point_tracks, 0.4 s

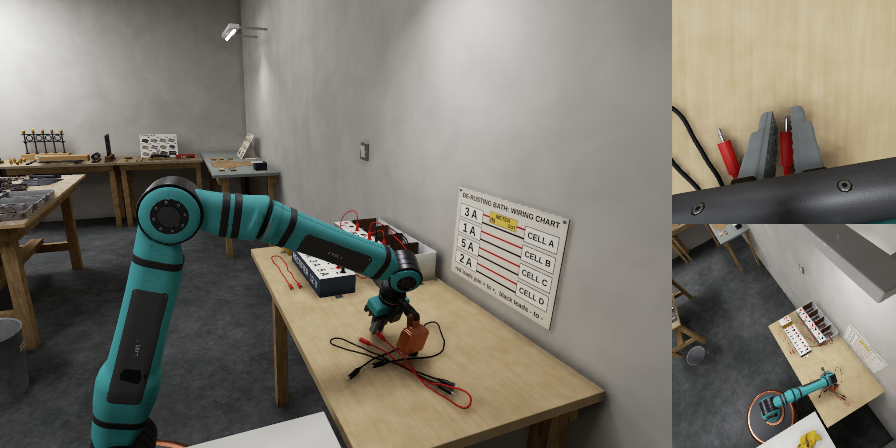R 114 291 1137, -23 78 58, 84 -15 53, 14. Camera 619, 1 -96 -28
0: (389.0, 298.0, 1.067)
1: (370.9, 328.5, 1.128)
2: (380.5, 325.1, 1.146)

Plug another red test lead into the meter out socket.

0: (397.5, 286.8, 1.032)
1: (377.5, 319.4, 1.091)
2: (389.0, 315.4, 1.112)
